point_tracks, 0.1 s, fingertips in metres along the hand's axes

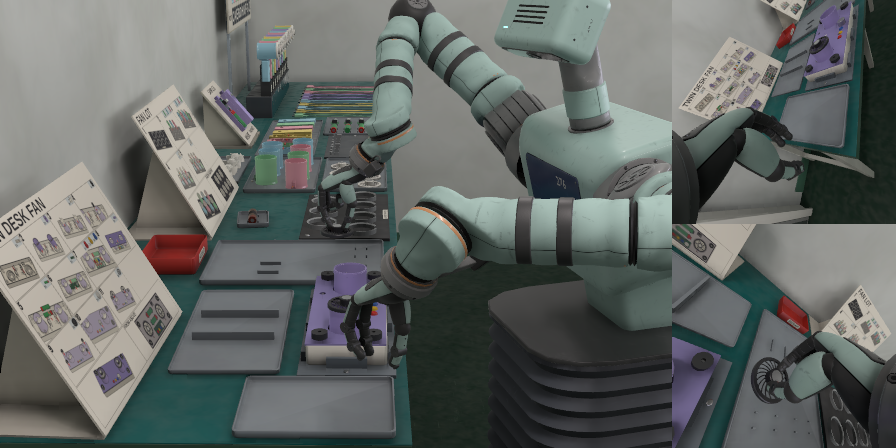R 0 -1 1725, 0 96 30, -91 -12 40, 10, tips 13 23 104, 13 53 105, 5 38 53. L 51 154 1144, 2 96 28, 74 18 -65, 31, tips 13 -18 104, 20 -61 106, 5 -62 105. Base. Camera 618, -1 -96 -29
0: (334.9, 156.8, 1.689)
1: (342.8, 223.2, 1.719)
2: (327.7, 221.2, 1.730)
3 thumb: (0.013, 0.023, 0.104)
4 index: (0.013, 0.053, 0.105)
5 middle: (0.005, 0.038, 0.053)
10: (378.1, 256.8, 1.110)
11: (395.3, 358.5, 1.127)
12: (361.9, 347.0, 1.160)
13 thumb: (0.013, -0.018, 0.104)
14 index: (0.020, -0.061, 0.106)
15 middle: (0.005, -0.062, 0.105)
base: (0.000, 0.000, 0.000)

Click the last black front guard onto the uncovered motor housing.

0: (341.5, 164.9, 1.632)
1: (347.1, 233.3, 1.662)
2: (336.9, 231.7, 1.671)
3 thumb: (0.013, 0.030, 0.103)
4 index: (0.014, 0.046, 0.103)
10: (378.1, 257.7, 1.108)
11: (395.2, 359.6, 1.126)
12: (361.8, 347.9, 1.159)
13 thumb: (0.013, -0.017, 0.104)
15 middle: (0.006, -0.062, 0.105)
